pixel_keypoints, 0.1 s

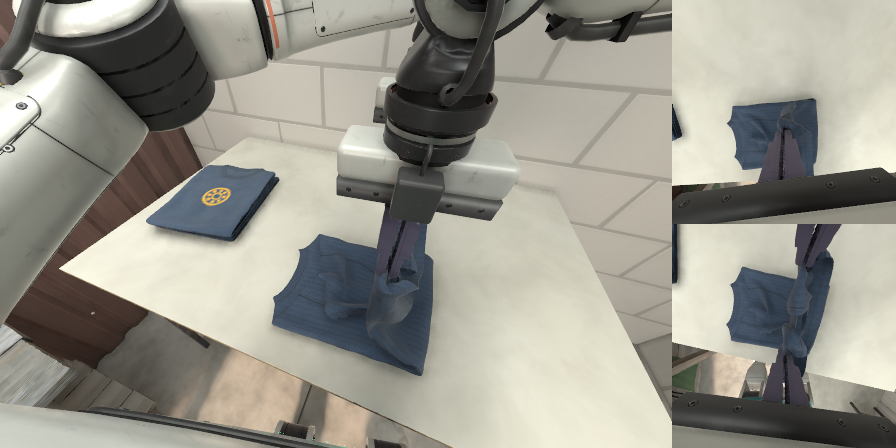R 68 53 292, 0 70 72, 97 19 -18, 4. L 120 -65 408, 0 70 71, 96 19 -18, 4. Base. Head 8 46. Camera 503, 0 -70 -72

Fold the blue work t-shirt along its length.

R581451493549557494564564496 L590346491579449493563445496 B500500510 E500500
